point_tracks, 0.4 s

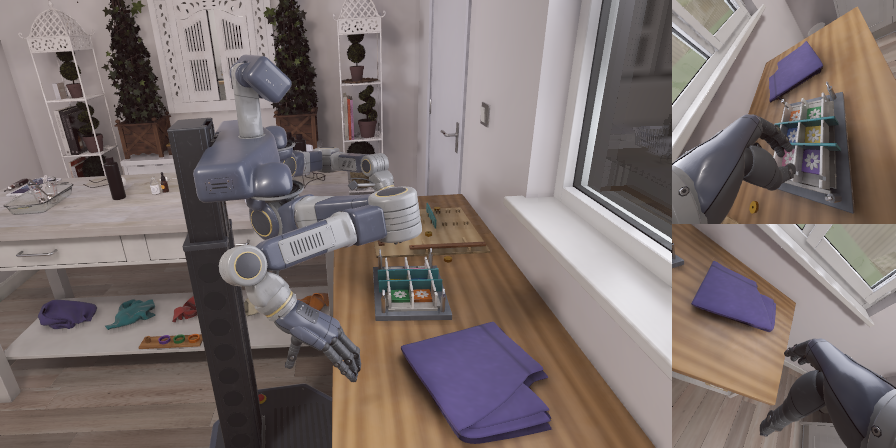R -26 252 816, 6 92 40, 99 1 -15, 96, tips 15 -12 123, 21 106 124, 4 106 125, -13 107 122, -28 104 102. L 181 43 1395, 8 92 39, -50 -30 81, 16, tips 15 -31 124, 23 -62 125, 6 -62 125, -10 -40 66, -22 -39 59. Base. Camera 755, -5 -92 -40
0: (315.8, 307.1, 0.768)
1: (289.2, 361.6, 0.825)
2: (352.6, 365.0, 0.807)
3: (0.015, -0.012, 0.123)
4: (0.021, 0.106, 0.124)
5: (0.004, 0.106, 0.125)
6: (-0.013, 0.107, 0.122)
7: (-0.028, 0.104, 0.102)
10: (392.6, 200.2, 1.349)
11: (390.3, 235.0, 1.410)
12: (397.4, 238.8, 1.381)
13: (0.015, -0.031, 0.124)
14: (0.023, -0.062, 0.125)
15: (0.006, -0.062, 0.125)
16: (-0.010, -0.040, 0.066)
17: (-0.022, -0.039, 0.059)
base: (0.000, 0.000, 0.000)

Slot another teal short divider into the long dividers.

0: (315.6, 306.6, 0.769)
1: (289.0, 361.1, 0.825)
2: (352.5, 364.5, 0.808)
10: (402.2, 193.0, 1.430)
11: (398.7, 226.4, 1.490)
12: (407.3, 229.2, 1.465)
13: (0.015, -0.032, 0.124)
16: (-0.010, -0.041, 0.066)
